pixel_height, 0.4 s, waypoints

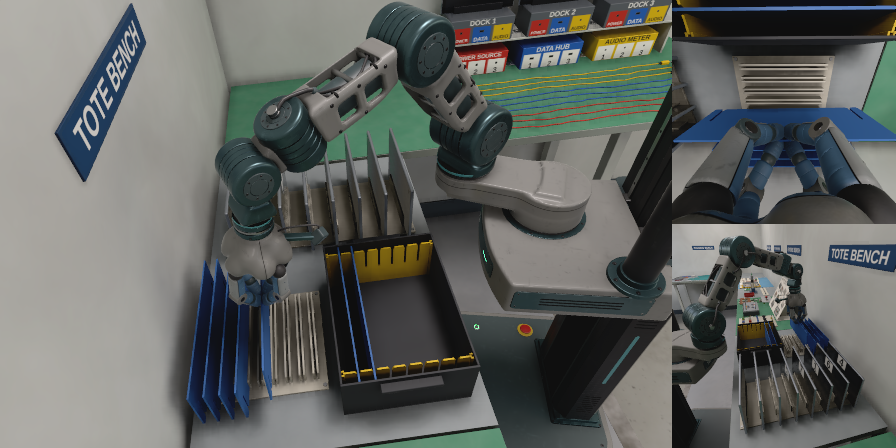R -170 630 474, -11 99 -1, -62 -8 -78, 4, tips 0 -11 157, 12 0 157, 0 12 158, -13 0 157. Base. Camera 795, -5 70 71, 100 7 0

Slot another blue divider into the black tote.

R301267218500500495496t500510494i486500492m500485491r514500492 B500500500
